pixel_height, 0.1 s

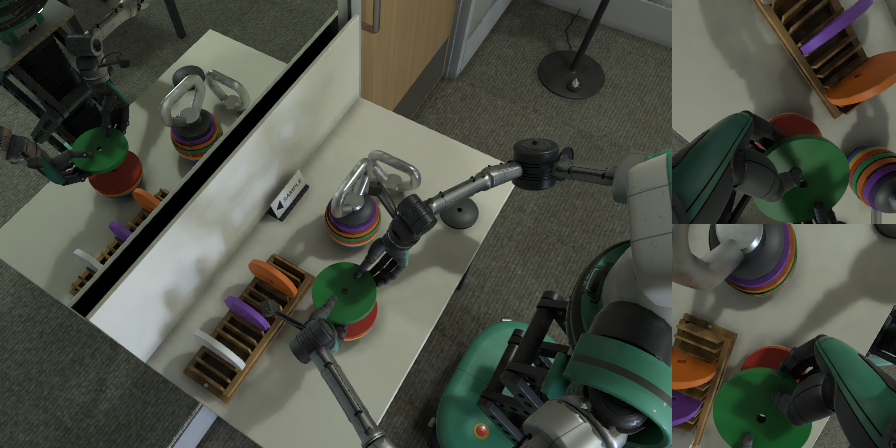R 15 1078 479, -68 55 -48, 34 82 46, 11, tips 16 36 123, 22 63 125, 4 61 125, -12 59 122, -28 61 109. L -47 1078 402, 39 46 79, 36 -87 33, 17, tips 21 -31 124, 23 -65 125, 4 -62 125, -13 -60 121, -28 -62 109. Base. Camera 1240, -3 87 49, 100 4 0

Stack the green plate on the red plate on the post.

R361272164501500500489t497524489i498480492m500492497r501494498 L331306165500500500485t500500500i500508498m500502499r500501499l500501500 B500500500
